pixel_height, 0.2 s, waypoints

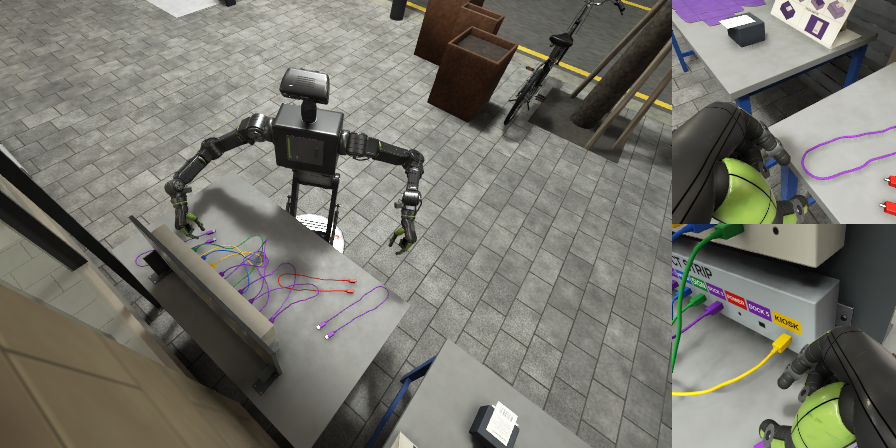R -526 1215 757, 63 75 -21, -32 0 -95, 19, tips 15 23 124, 15 71 125, 6 44 74, -10 40 66, -22 39 60. L 338 1130 665, -50 80 -32, -54 0 84, 18, tips 15 -24 124, 15 -70 125, 7 -43 74, -10 -41 66, -21 -39 59. Base. Camera 1310, 6 82 57, 100 -8 0

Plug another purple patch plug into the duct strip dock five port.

R199232086501481502500t500500500i500500500m500500501r500500500l500500500 L394247180500500500499t500500500i500500500m500500500r500500500l499500500 B500500500
